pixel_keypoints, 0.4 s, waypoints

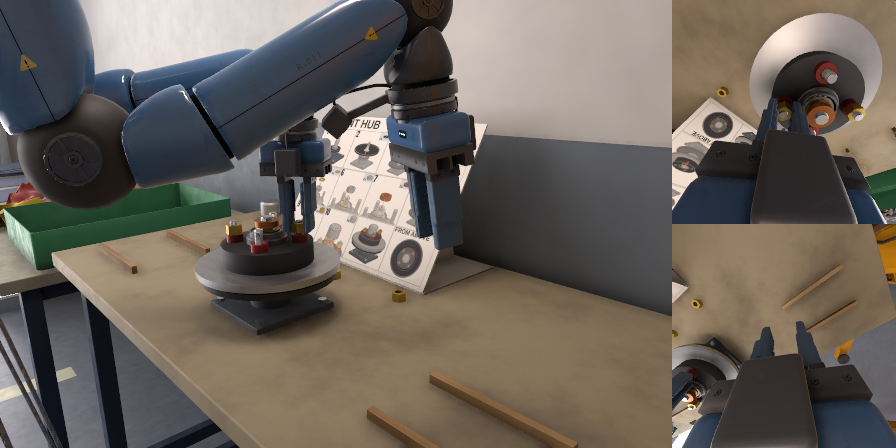R 108 6 556, 17 94 30, 27 25 -93, 34. L -55 -2 783, 3 96 27, -97 -4 23, 20. Base. Camera 341, -2 -96 -26

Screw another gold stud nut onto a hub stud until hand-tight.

R586337500 L457375502459493507464498496 B500500499
